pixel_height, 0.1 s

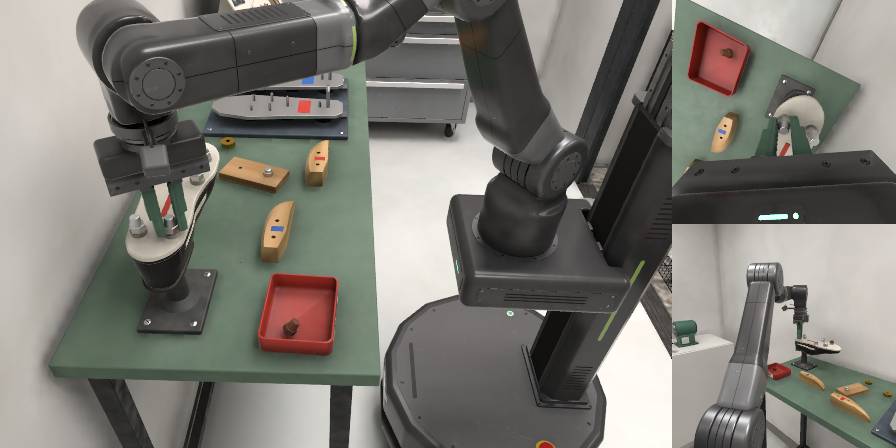R -198 426 494, 0 100 0, -89 0 -46, 16. Base. Camera 595, 1 65 76, 100 -2 0

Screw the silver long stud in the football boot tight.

R169221170500557500484 B500500500
